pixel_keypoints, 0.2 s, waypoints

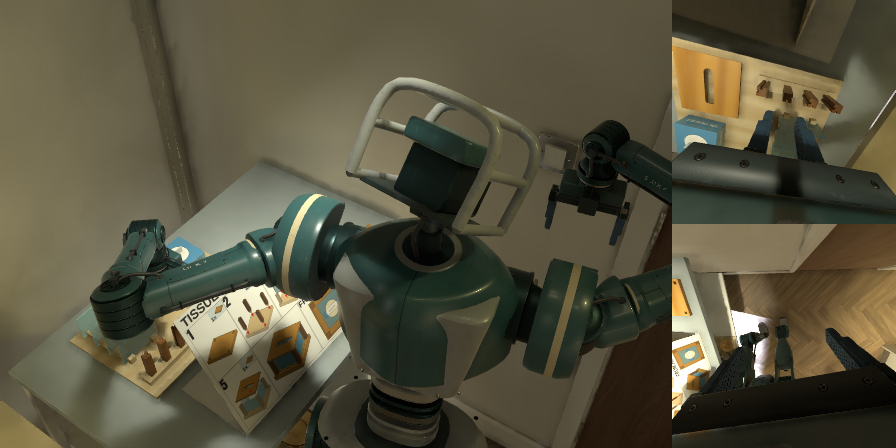R 467 11 1395, 3 72 69, 92 25 -30, 110. L -367 173 1580, 3 72 69, -56 58 -59, 30. Base. Camera 2117, -3 -72 -69

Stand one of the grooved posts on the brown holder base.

R756435500 L321561503 B500500500
